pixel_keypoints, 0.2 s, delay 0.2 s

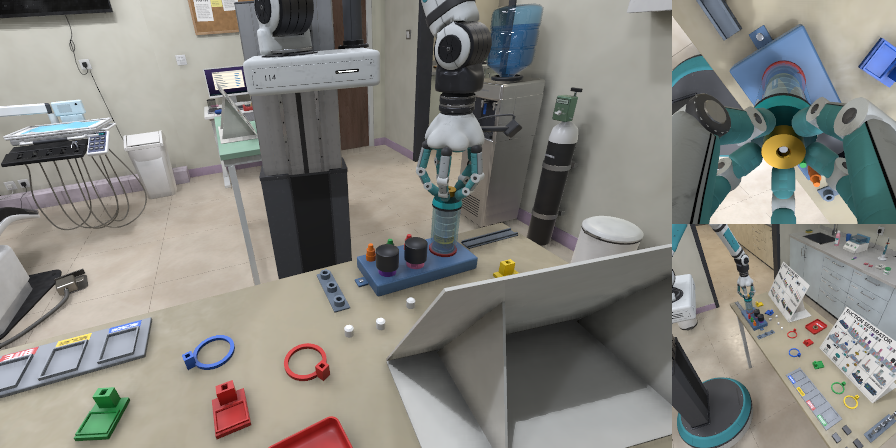R 222 -68 687, 7 87 48, -91 26 -33, 31, tips 0 -24 146, 22 -7 146, 14 19 146, -14 19 145, -22 -8 145. Base. Camera 1319, -7 -87 -48

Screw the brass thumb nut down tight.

R617356500611439521610456477t500498501i503499500m501502500r499501501l499500500 B500500500
